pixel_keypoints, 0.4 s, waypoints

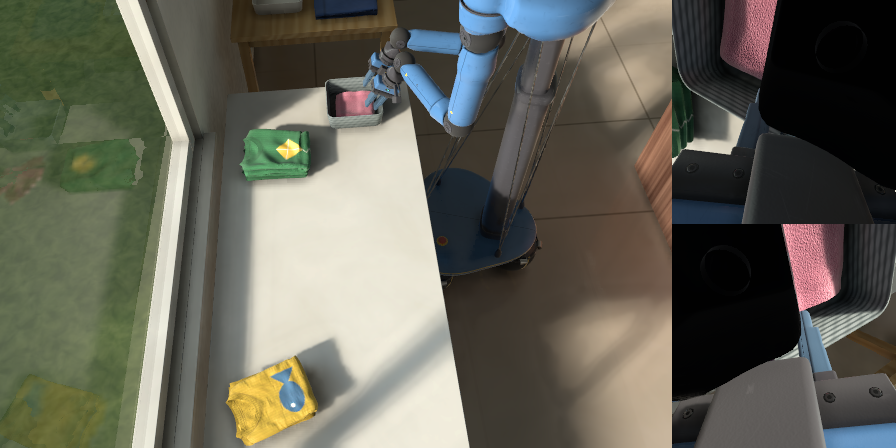R 129 -534 2291, -45 56 70, -89 -24 -38, 26. L 134 -446 2231, -46 48 74, 89 20 42, 26. Base. Camera 1676, -5 -56 -83

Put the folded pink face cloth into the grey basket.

R550229470541269471530263472 L555262468544299470532294471 B500500500
